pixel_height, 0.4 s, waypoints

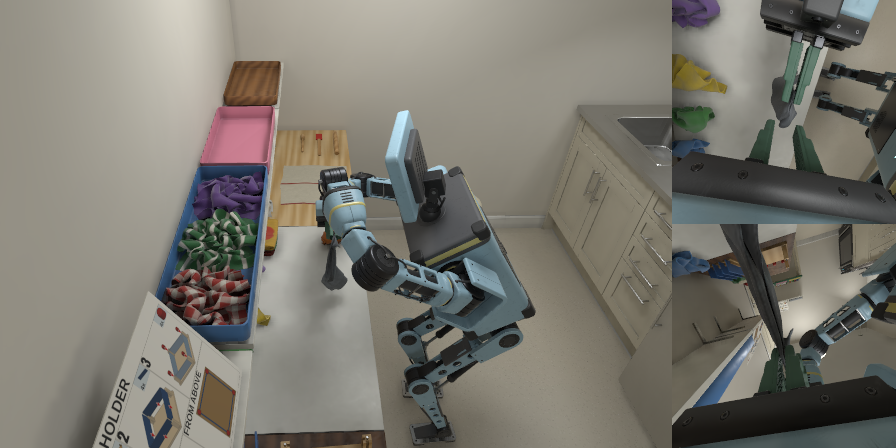R 11 1039 1252, 4 0 -100, 100 -2 4, 6. L 10 999 1208, 1 100 0, 100 -1 5, 27. Base. Camera 1348, 1 62 78, 100 -2 0

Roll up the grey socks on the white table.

R333234309498501504501 L333234348501496500503 B500499500
